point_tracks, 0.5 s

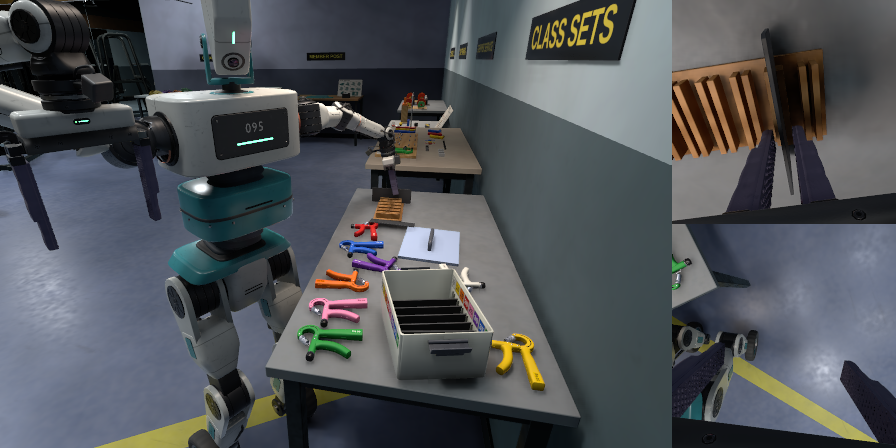R -340 1 553, 1 92 40, -70 30 -65, 128. L 269 -148 1679, 24 91 34, 21 -40 89, 20. Base. Camera 606, -1 -92 -40
0: (82.5, 142.5, 0.505)
1: (155.8, 210.0, 0.602)
2: (45.3, 239.8, 0.505)
10: (389.6, 164.4, 1.637)
11: (395.0, 188.7, 1.697)
12: (394.4, 191.5, 1.661)
base: (0.000, 0.000, 0.000)

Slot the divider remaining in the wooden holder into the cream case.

10: (389.6, 164.4, 1.637)
11: (394.9, 189.3, 1.688)
12: (394.6, 190.7, 1.670)
